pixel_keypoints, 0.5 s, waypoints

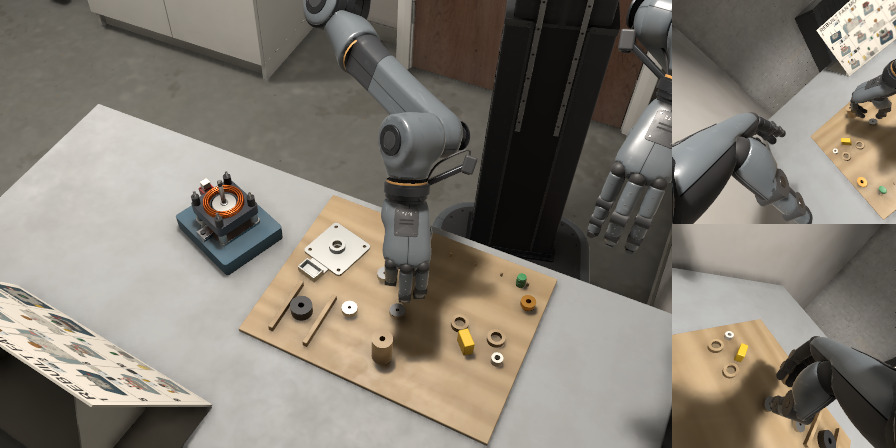R 116 85 1145, 3 63 78, -9 77 -63, 24, tips 16 27 123, 25 67 124, 6 67 124, -13 40 67. L 356 -29 945, 3 64 77, 56 -65 52, 96, tips 17 13 122, 29 -106 123, 6 -107 125, -18 -107 121. Base. Camera 1038, -3 -64 -77

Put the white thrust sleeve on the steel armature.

R655584469637639469653669473t500500500i500500500m500500500r500500500 L810359500799422500765510500 B500500500
